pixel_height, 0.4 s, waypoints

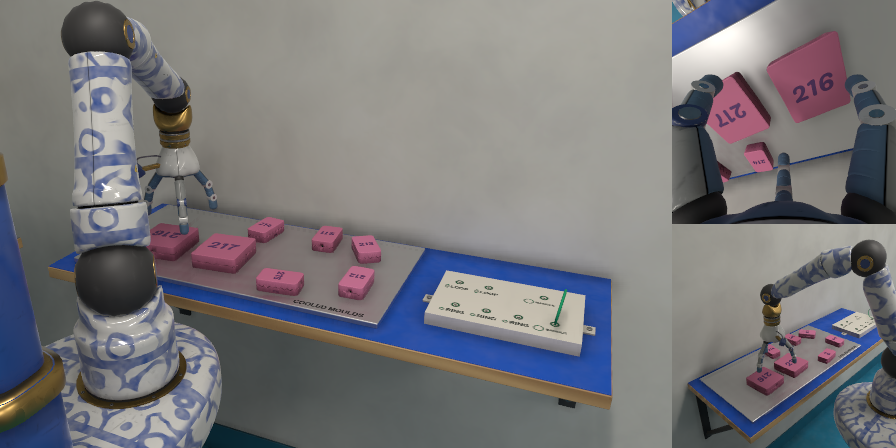R -324 494 1196, -2 100 0, -28 0 96, 142, tips 0 -80 147, 69 40 147, -69 39 147. Base. Camera 584, 0 40 92, 100 0 0

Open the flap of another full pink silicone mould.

R192212094499574497500t500500500i500500500m500500500 B500500500
